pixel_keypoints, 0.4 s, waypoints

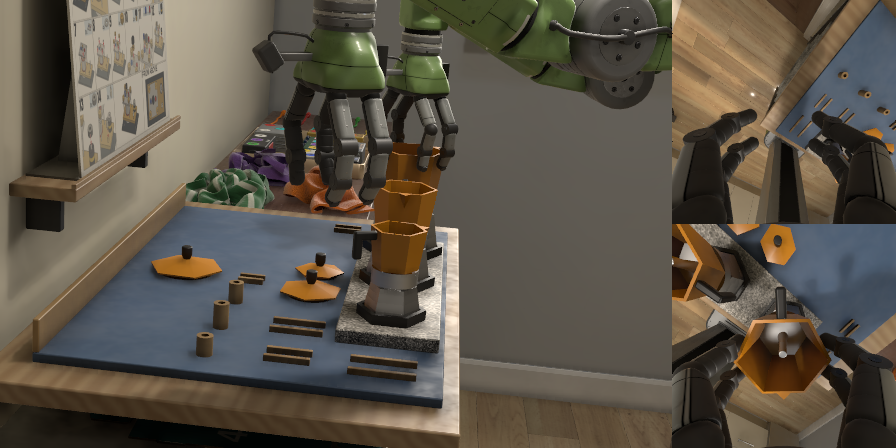R 111 -103 1620, -8 96 27, -58 -26 77, 81, tips 19 -50 146, 18 47 146, -18 47 146, -18 -49 146. L -5 -42 1077, -8 96 26, -48 -27 84, 61, tips 18 38 146, 18 -38 147, -18 -38 147, -18 38 147. Base. Camera 1329, 8 -96 -26

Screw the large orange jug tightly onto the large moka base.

R583254496602388492549364499t499494500i500510500m500510500r500493500 L504253500t500500500i500499500m500500500r500500500 B500500500
